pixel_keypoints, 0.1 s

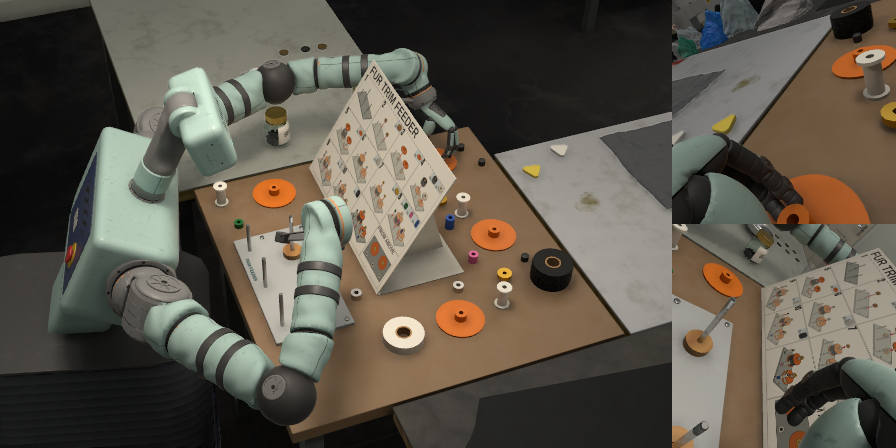R -6 59 1830, -1 73 68, 23 -66 71, 54, tips 12 6 104, 18 72 106, 4 73 105. L 221 -151 2224, -11 91 40, -95 -21 22, 16, tips 13 -24 104, 18 -52 105, 3 -53 105. Base. Camera 1428, 0 -73 -68

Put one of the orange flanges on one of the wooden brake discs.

R496474500491567501500528499t500500500i500500500m500500500 L608301490595379490605381491t501489497i500507498m500503499 B500500500
